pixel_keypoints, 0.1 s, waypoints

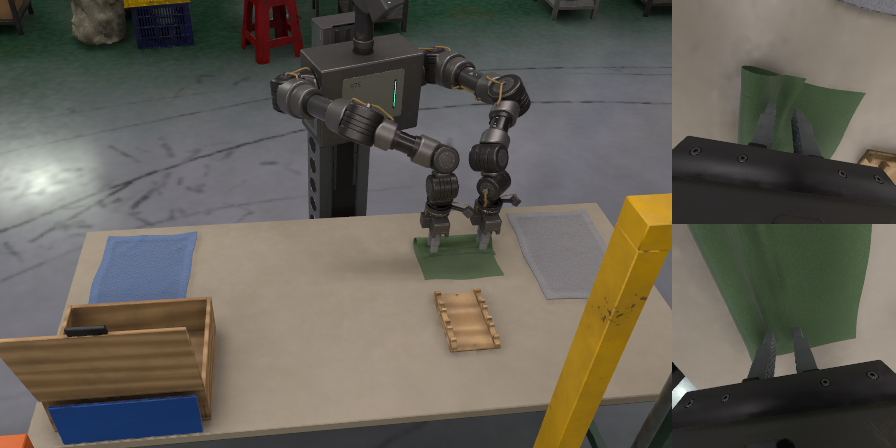R 281 61 1871, -2 78 63, 10 63 -77, 22. L 427 53 1886, -2 78 63, 11 62 -77, 22. Base. Camera 1259, 1 -78 -63

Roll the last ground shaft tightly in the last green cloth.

R600478497594519499598536495 L650474497647532495642515499 B500500500
